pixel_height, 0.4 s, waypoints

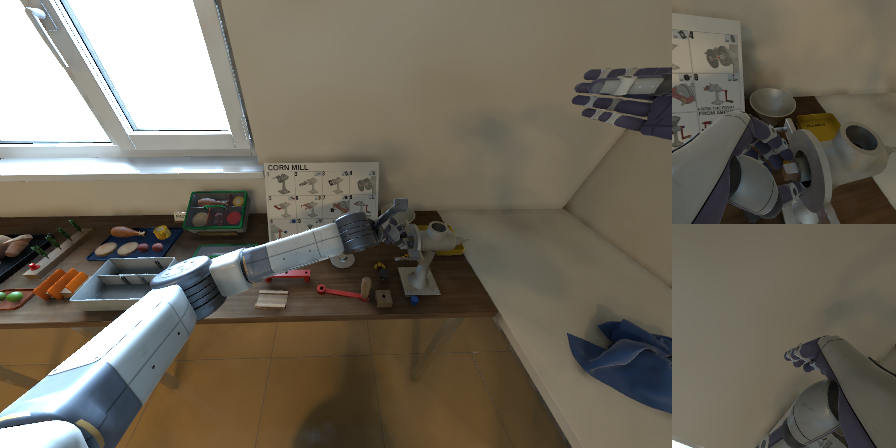R 356 49 358, -79 2 62, 62 4 79, 96, tips 15 -12 123, 21 106 124, 4 106 125, -13 107 122, -28 104 102. L 185 428 439, 72 69 2, 3 -1 -100, 24, tips 15 -28 124, 21 -68 126, 4 -65 125, -13 -63 121, -29 -66 110. Head -2 40. Camera 621, 0 64 77, 100 0 0

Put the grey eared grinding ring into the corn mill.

R596082572 L400237203500500500503t500502500i500501500m500498500r500494501l501497500
